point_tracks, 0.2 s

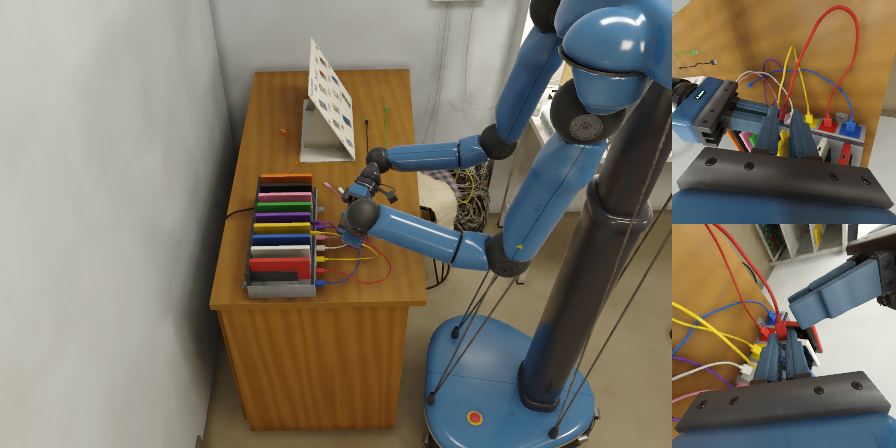R 22 19 1500, -44 87 -20, -25 -33 -91, 11. L 46 29 1458, -7 21 97, -39 90 -22, 18. Base. Camera 1915, -1 -73 -68
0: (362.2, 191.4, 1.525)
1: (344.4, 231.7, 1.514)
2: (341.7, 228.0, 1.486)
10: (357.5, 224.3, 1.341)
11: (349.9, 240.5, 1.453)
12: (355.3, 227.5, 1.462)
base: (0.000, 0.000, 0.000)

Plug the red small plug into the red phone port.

0: (362.2, 191.4, 1.525)
1: (344.0, 231.1, 1.509)
2: (342.2, 228.7, 1.491)
10: (356.8, 225.6, 1.357)
11: (349.4, 241.6, 1.470)
12: (354.7, 228.7, 1.478)
